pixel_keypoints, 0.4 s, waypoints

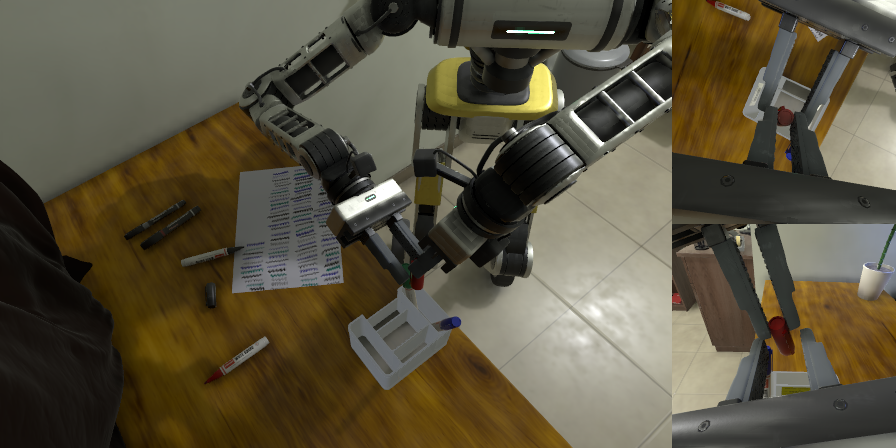R 101 59 620, 57 78 -27, -77 39 -50, 32. L 115 51 597, -37 51 78, 65 -45 61, 14. Camera 766, -7 -55 -83

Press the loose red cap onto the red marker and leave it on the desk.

R492451511545551522508576539 L648497491591551490583565505
